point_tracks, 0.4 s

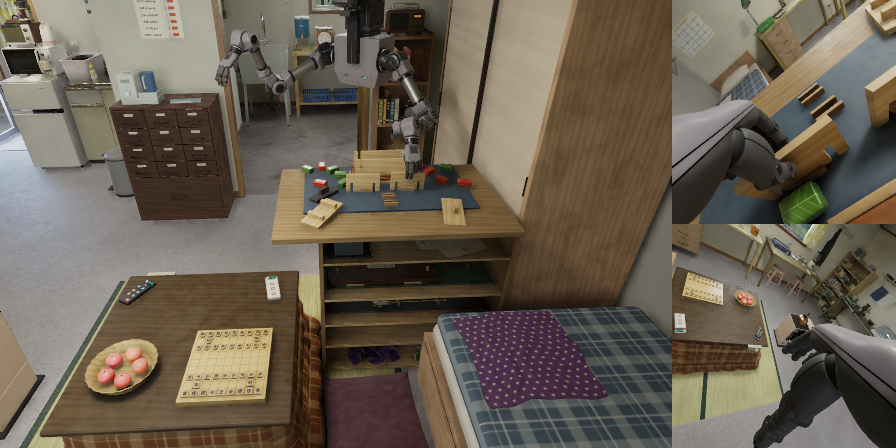R -533 -731 2195, 1 85 52, -57 43 -69, 96, tips 15 -12 123, 26 105 124, 5 106 125, -16 106 122, -40 102 103. L 327 -221 1940, 1 85 53, 0 -53 85, 8, tips 15 -36 124, 22 -59 125, 5 -59 125, -11 -40 65, -27 -38 59. Base. Camera 914, -1 -85 -52
0: (227.9, 56.0, 2.133)
1: (239.4, 78.4, 2.236)
2: (222.6, 83.0, 2.155)
3: (0.015, -0.012, 0.123)
4: (0.026, 0.105, 0.124)
5: (0.005, 0.106, 0.125)
6: (-0.016, 0.106, 0.122)
7: (-0.040, 0.102, 0.103)
10: (409.1, 149.5, 1.876)
11: (406.5, 173.0, 1.952)
12: (407.4, 175.6, 1.928)
13: (0.015, -0.036, 0.124)
14: (0.022, -0.059, 0.125)
15: (0.005, -0.059, 0.125)
16: (-0.011, -0.040, 0.065)
17: (-0.027, -0.038, 0.059)
base: (0.000, 0.000, 0.000)

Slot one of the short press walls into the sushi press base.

0: (227.9, 56.0, 2.132)
1: (239.4, 78.4, 2.236)
2: (222.6, 83.0, 2.155)
10: (409.6, 144.5, 1.864)
11: (407.1, 168.7, 1.936)
12: (407.8, 170.6, 1.919)
13: (0.018, -0.059, 0.115)
14: (0.021, -0.047, 0.121)
15: (0.005, -0.049, 0.120)
16: (-0.011, -0.040, 0.061)
17: (-0.027, -0.038, 0.055)
